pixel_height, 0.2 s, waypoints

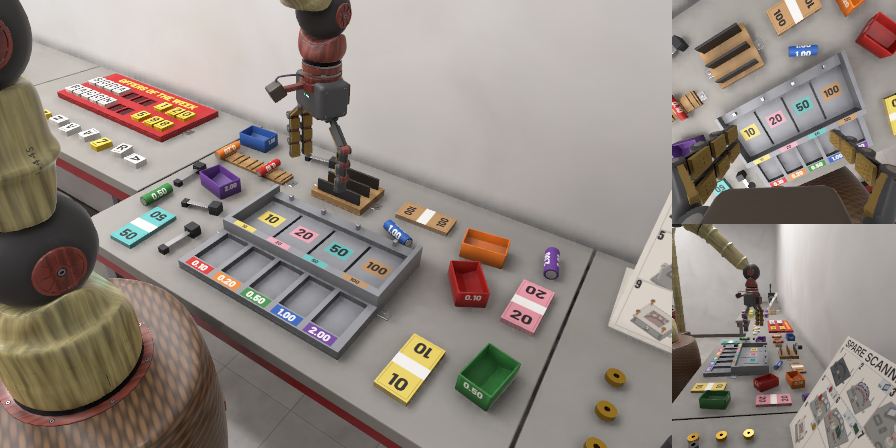R -11 467 780, 0 100 0, 51 0 -86, 132. Base. Camera 630, 2 60 80, 100 -4 0

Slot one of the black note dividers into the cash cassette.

R318183137500500500500 B501501500
